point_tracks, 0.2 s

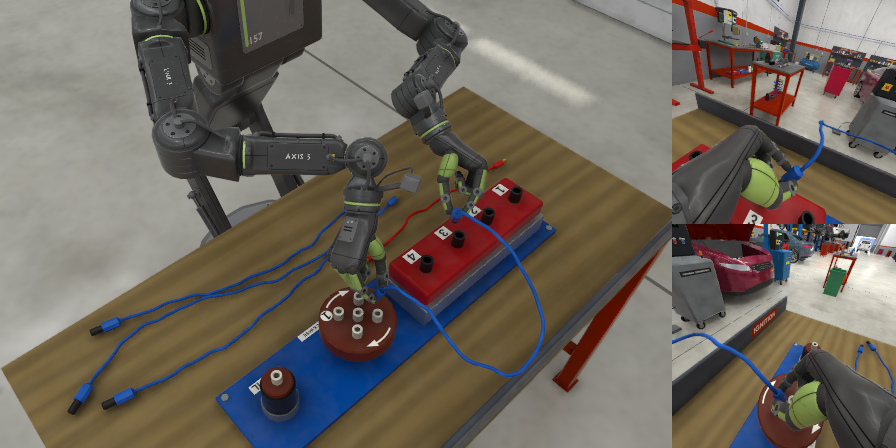R 68 112 996, 40 78 49, -64 61 -46, 4, tips 16 33 124, 16 59 126, 7 45 63, -10 43 56, -22 42 51. L 222 -28 1063, -11 99 0, -99 -11 13, 7, tips 15 -28 125, 16 -55 125, 7 -44 69, -10 -41 61, -22 -40 55. Base. Camera 1004, 0 -66 -76
0: (348.0, 234.8, 0.938)
1: (380.1, 285.5, 1.001)
2: (371.4, 295.0, 0.990)
3: (0.016, 0.033, 0.124)
4: (0.016, 0.059, 0.126)
5: (0.007, 0.045, 0.063)
6: (-0.010, 0.043, 0.056)
7: (-0.022, 0.042, 0.051)
10: (467.1, 140.1, 1.063)
11: (452.2, 206.4, 1.065)
12: (467.4, 208.0, 1.062)
13: (0.015, -0.028, 0.125)
14: (0.016, -0.055, 0.125)
15: (0.007, -0.044, 0.069)
16: (-0.010, -0.041, 0.061)
17: (-0.022, -0.040, 0.055)
base: (0.000, 0.000, 0.000)

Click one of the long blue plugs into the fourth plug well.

0: (342.1, 238.6, 0.955)
1: (380.9, 289.7, 1.006)
2: (373.0, 297.6, 0.998)
3: (0.016, 0.046, 0.120)
4: (0.018, 0.045, 0.121)
6: (-0.010, 0.044, 0.055)
7: (-0.021, 0.042, 0.051)
10: (447.1, 155.1, 1.074)
11: (437.8, 220.6, 1.059)
12: (449.1, 221.5, 1.058)
13: (0.017, -0.037, 0.122)
14: (0.018, -0.045, 0.122)
15: (0.007, -0.044, 0.068)
16: (-0.010, -0.042, 0.061)
17: (-0.021, -0.040, 0.055)
